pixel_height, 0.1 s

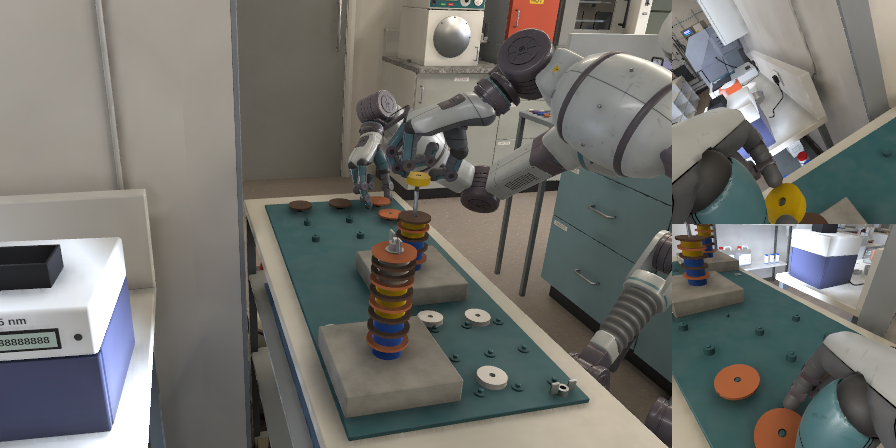R 120 476 1313, 31 91 -29, -68 0 -73, 37, tips 21 19 153, 21 97 155, 9 54 93. L 150 294 908, -15 98 11, 98 14 13, 19, tips 25 -31 133, 26 -84 136, 8 -55 80. Camera 506, 1 39 92, 100 -3 0

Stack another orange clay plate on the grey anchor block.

R376197030500500500494t500503500i500494500m500500500 L415197179499500501485t500497499i501505498m500500500
